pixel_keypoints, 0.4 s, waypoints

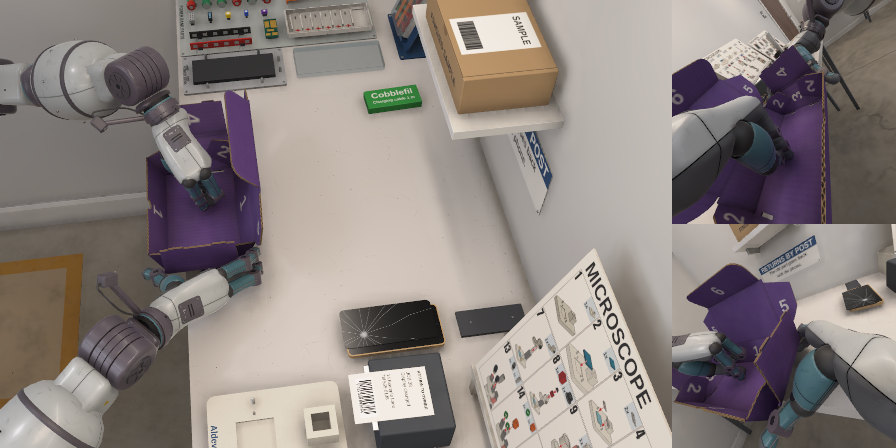R -228 69 1321, -13 -34 93, 98 -16 8, 119, tips 21 -29 143, 30 150 140, 5 143 147. L -232 -38 1407, 26 64 73, -57 -51 65, 0, tips 13 -56 149, 29 -52 151, 9 -54 85. Base. Camera 1132, 0 -59 -81

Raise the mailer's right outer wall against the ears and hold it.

R365600496326569496407548498t501513505i500480509m500493501 L346401505370467504375475504t504505502i501489504m500500502 B501500500
